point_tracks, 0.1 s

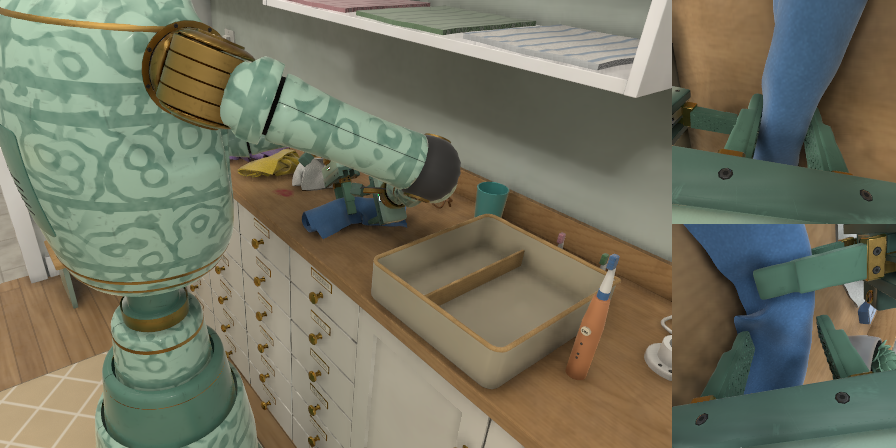R 81 -40 1209, -32 18 93, -22 -97 12, 58. L 28 -30 1219, 21 97 -11, -32 17 93, 35. Base. Camera 600, 3 -87 -49
0: (391.4, 193.5, 1.097)
1: (373.5, 221.9, 1.204)
2: (366.0, 189.5, 1.213)
10: (336.1, 160.9, 1.232)
11: (343.0, 212.3, 1.244)
12: (351.1, 207.6, 1.193)
base: (0.000, 0.000, 0.000)

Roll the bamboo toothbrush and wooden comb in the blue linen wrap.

0: (389.8, 192.3, 1.102)
1: (372.1, 220.7, 1.209)
2: (364.7, 188.5, 1.218)
10: (336.1, 160.9, 1.232)
11: (343.3, 212.1, 1.242)
12: (350.8, 207.8, 1.194)
